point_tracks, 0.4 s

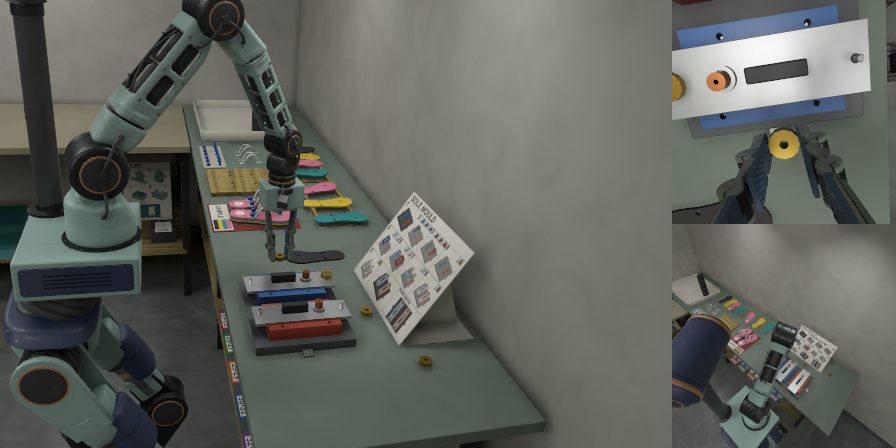R -137 67 1567, -6 91 42, -93 10 -36, 28. Base. Camera 1559, 8 -91 -41
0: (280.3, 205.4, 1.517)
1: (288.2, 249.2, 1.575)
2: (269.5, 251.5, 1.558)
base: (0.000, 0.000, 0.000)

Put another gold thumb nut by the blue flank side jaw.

0: (263.1, 206.4, 1.464)
1: (266.2, 250.1, 1.529)
2: (257.7, 255.9, 1.499)
